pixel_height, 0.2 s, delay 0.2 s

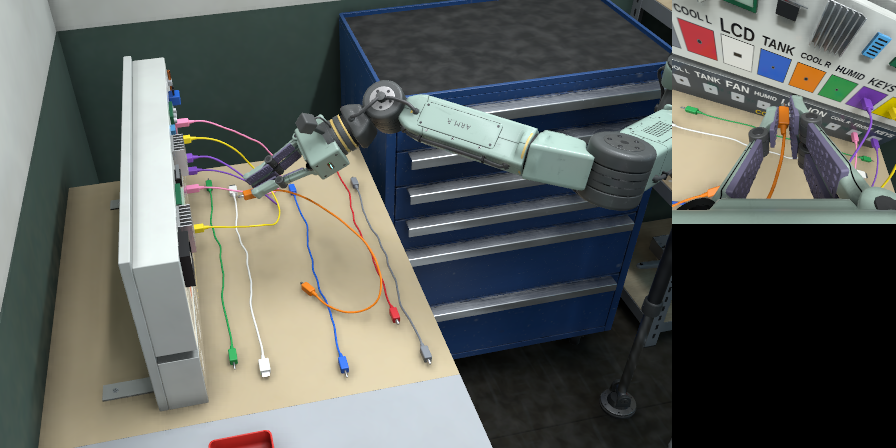R -146 715 1012, -87 46 -19, -34 -28 90, 12. Base. Camera 914, -2 62 78, 100 3 0

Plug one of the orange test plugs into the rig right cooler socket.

R226186184499518500488 B500500500
